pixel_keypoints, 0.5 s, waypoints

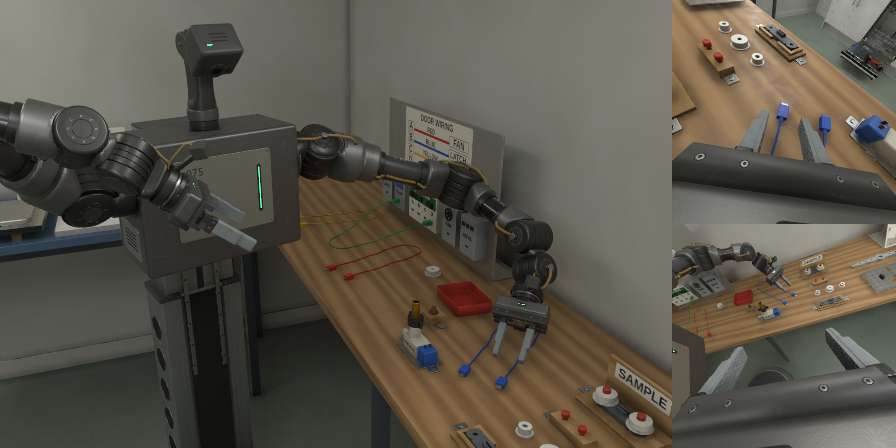R -157 7 1017, 76 47 45, 29 37 -88, 110. L 358 268 1261, -40 79 -47, -87 -16 47, 42. Base. Camera 1568, -2 -94 -35

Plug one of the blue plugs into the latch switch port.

R342452500 L683650485650719487680733485 B500500500
